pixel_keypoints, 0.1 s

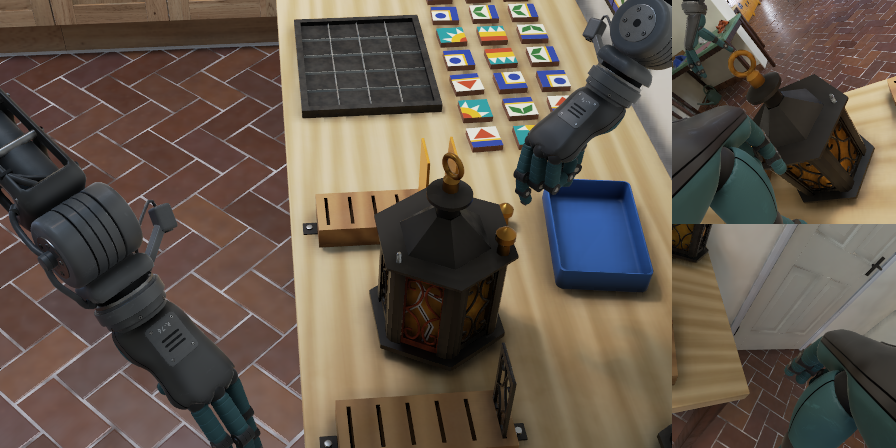R -127 188 885, 1 73 69, 77 43 -46, 96, tips 15 -12 123, 21 106 124, 4 106 125, -13 107 122. L 265 -48 1134, 1 73 68, 85 -36 38, 31, tips 15 -15 124, 15 -79 126, 7 -43 74, -10 -40 66. Base. Camera 1752, 0 -72 -69

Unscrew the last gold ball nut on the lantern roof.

R357667500 L709332457711442461675464459t500500500i500499500m500500500r500500500 B500500500
